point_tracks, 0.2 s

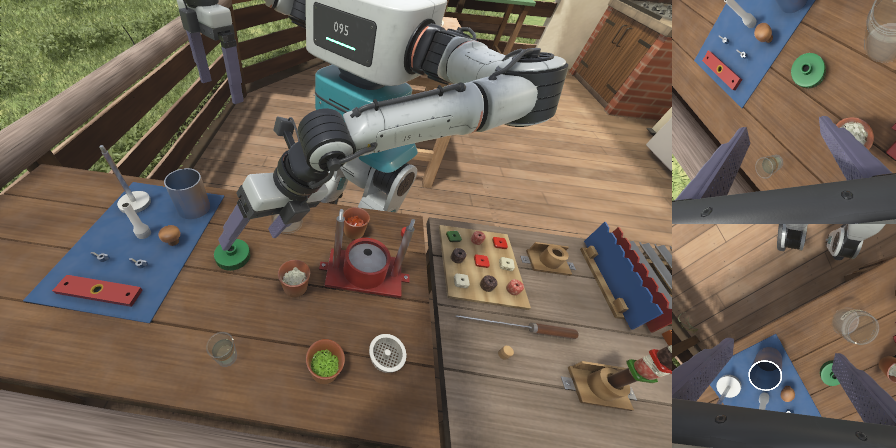R -274 -327 728, -6 67 74, 71 55 -44, 128. L -155 21 564, -55 49 68, 70 -18 70, 91. Base. Camera 670, 6 -67 -74
0: (207.0, 27.9, 0.639)
1: (203.4, 75.0, 0.760)
2: (237.5, 96.9, 0.695)
10: (278.5, 199.0, 0.483)
11: (275.8, 228.7, 0.602)
12: (222.1, 241.1, 0.525)
base: (0.000, 0.000, 0.000)

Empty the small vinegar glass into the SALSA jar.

0: (206.9, 28.0, 0.639)
1: (203.4, 75.1, 0.760)
2: (237.4, 97.0, 0.695)
10: (276.1, 224.0, 0.492)
11: (263.9, 243.7, 0.609)
12: (219.6, 270.4, 0.521)
